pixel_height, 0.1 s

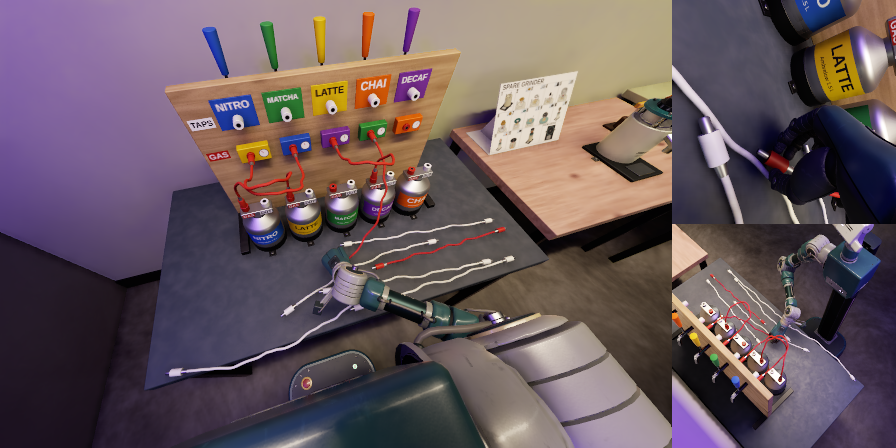R 11 697 294, 30 92 25, -63 0 77, 17, tips 15 32 123, 23 63 125, 6 64 124, -10 41 65, -21 39 59. Base. Head -16 56. Camera 718, 0 83 56, 100 0 0

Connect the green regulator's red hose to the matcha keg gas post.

R339267020500500500505t500496501i500501501m500502501r500500502l501500501 B500500500
